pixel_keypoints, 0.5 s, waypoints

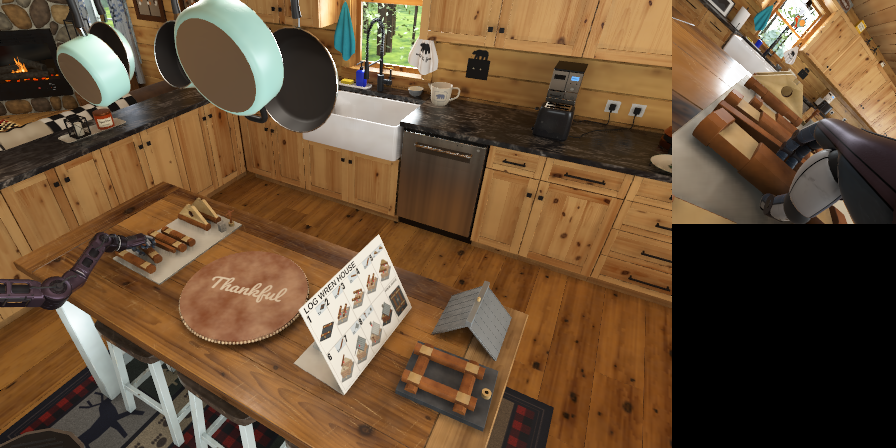R -779 104 1766, 27 60 75, 64 -69 33, 33, tips 13 16 104, 20 62 105, 5 62 105, -8 34 56, -18 33 51. Base. Camera 2043, -1 -82 -58

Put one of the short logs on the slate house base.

R293510498308539500315530497t501513498i500493499m500494498r500500497l501501496 B500500500
